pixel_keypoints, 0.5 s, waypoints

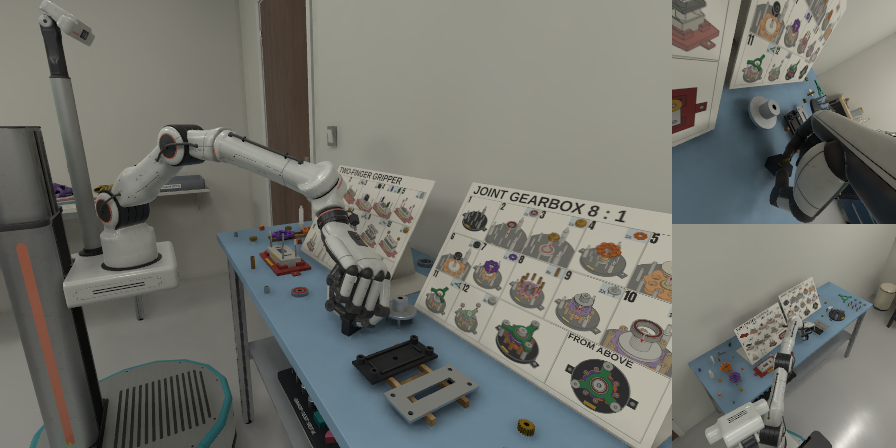R 27 194 688, -22 98 0, 74 17 -65, 4, tips 25 46 154, 26 82 156, 9 61 96, -13 57 86, -30 57 77. Base. Camera 387, -1 -96 -26

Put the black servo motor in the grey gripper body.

R526540494508629491516634497t501508497i502490496m500501494r500503494l499502495 B500500500
